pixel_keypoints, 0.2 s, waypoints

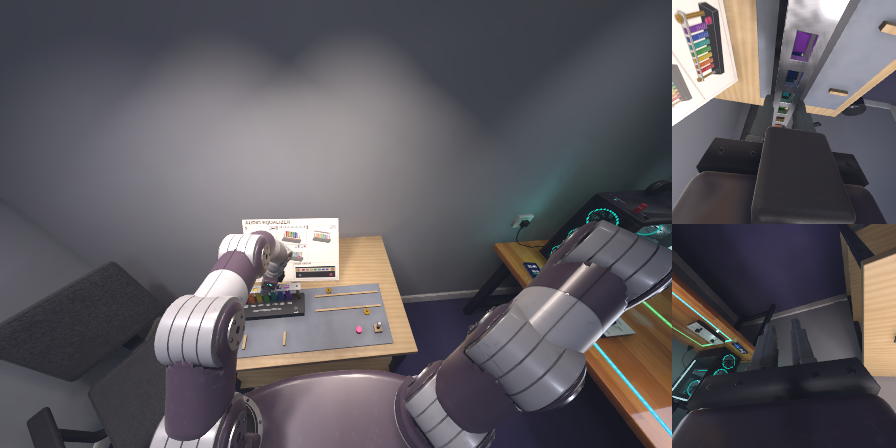R 438 351 669, 30 53 80, -95 5 32, 22. L -278 250 875, -42 68 60, 9 69 -72, 30. Base. Camera 931, 0 -72 -70

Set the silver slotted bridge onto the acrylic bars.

R655666500 L436570505428598517429591493 B500500500
